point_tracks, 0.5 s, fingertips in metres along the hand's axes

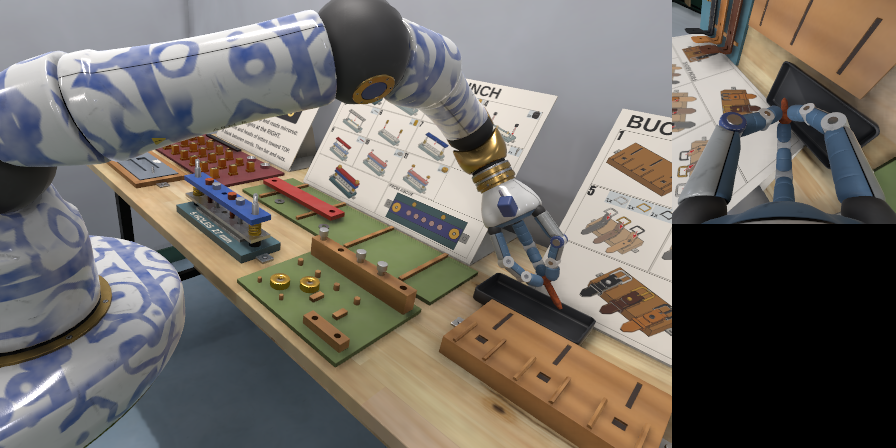R 311 75 629, 41 90 -12, -52 34 78, 11, tips 0 -11 146, 11 7 146, -14 8 147. Base. Camera 386, 10 -89 -44
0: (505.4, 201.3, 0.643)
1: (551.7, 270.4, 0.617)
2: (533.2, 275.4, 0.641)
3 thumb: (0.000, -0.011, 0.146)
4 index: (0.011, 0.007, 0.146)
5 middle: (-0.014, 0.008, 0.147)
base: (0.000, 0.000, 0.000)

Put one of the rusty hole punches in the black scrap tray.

0: (510.5, 225.8, 0.643)
1: (553.7, 296.6, 0.621)
2: (541.5, 299.3, 0.637)
3 thumb: (0.000, -0.006, 0.143)
4 index: (0.000, 0.005, 0.141)
5 middle: (-0.001, 0.003, 0.141)
